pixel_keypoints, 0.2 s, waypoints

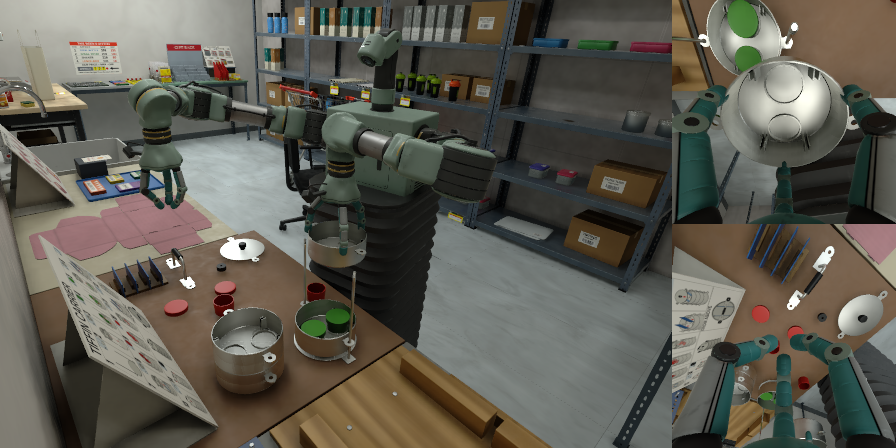R -412 -54 971, -4 90 43, 73 -27 63, 17, tips 0 -17 146, 14 8 147, -14 8 147. L 4 23 946, -4 90 44, -94 -19 30, 135, tips 0 76 148, 64 -37 148, -66 -38 147. Base. Camera 1499, 4 -90 -43

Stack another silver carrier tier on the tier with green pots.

R325394500324468500339463500t500501500i500500500m500500500 L513435429481502432540520433t500485503i479511504m523513504 B500500500
